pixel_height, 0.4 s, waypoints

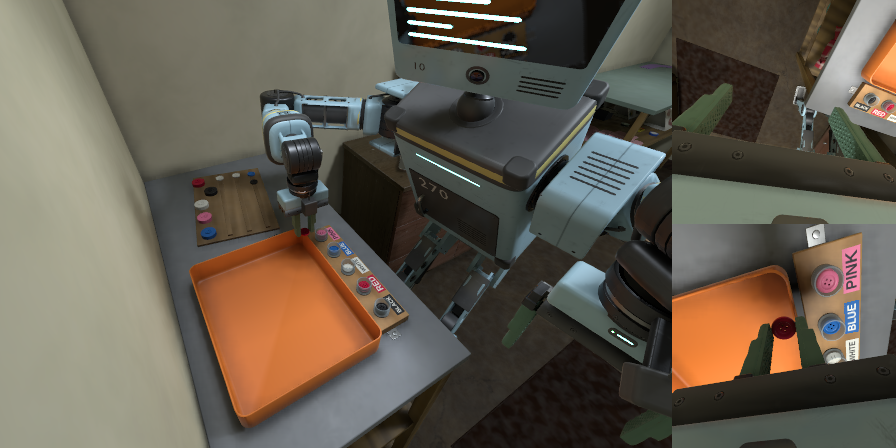R -67 527 596, -1 100 1, 87 0 49, 27. L 253 329 144, 0 100 -1, -62 1 78, 110. Base. Camera 628, 2 65 76, 100 -3 0

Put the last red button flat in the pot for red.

R349259093499500500495 L567377299500500500500 B500500500
